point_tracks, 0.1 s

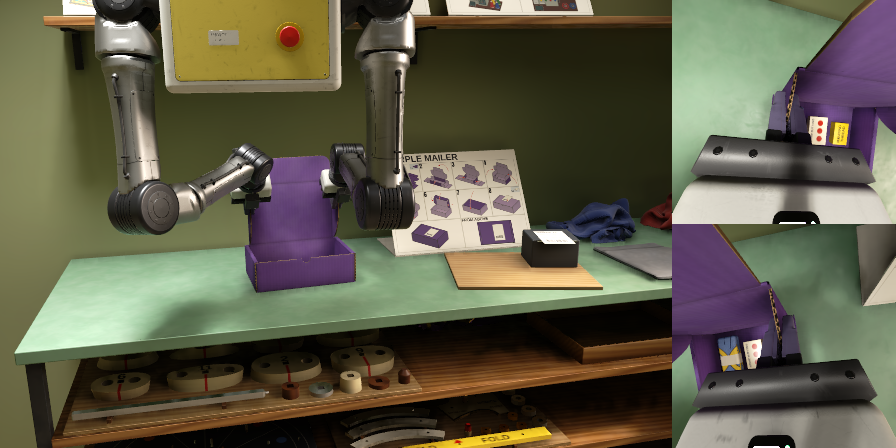R -1 -61 1656, -16 54 83, 97 -8 24, 3. L -218 -45 1602, -16 54 83, 97 -7 23, 3. Base. Camera 534, -1 -97 -25
0: (342.5, 171.2, 1.557)
1: (330.5, 199.7, 1.654)
2: (339.0, 199.1, 1.659)
10: (250.2, 176.4, 1.503)
11: (252.4, 204.7, 1.605)
12: (243.4, 205.3, 1.599)
base: (0.000, 0.000, 0.000)

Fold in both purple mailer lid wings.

0: (335.6, 171.6, 1.554)
1: (329.1, 199.7, 1.655)
2: (336.8, 199.4, 1.656)
10: (257.7, 176.1, 1.509)
11: (253.8, 204.9, 1.608)
12: (246.0, 205.6, 1.600)
